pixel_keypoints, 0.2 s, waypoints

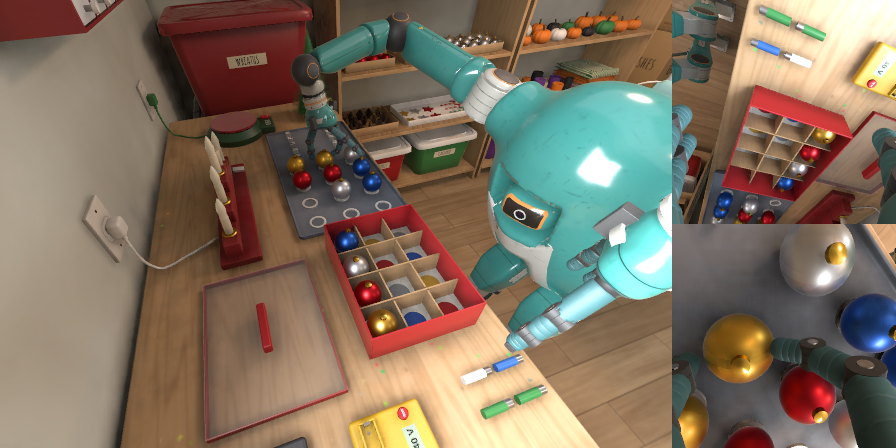R -12 -201 905, 26 75 61, 86 11 -50, 105, tips 0 -72 146, 12 -1 140, -12 102 129. L 248 87 350, -13 56 82, -80 43 -42, 126, tips 0 75 145, 12 -74 147, -12 -74 147. Base. Camera 534, -4 -72 -69

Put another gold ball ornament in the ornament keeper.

R483337501478396499513396504t500500500i500498499m500500500 L822534500 B500500500
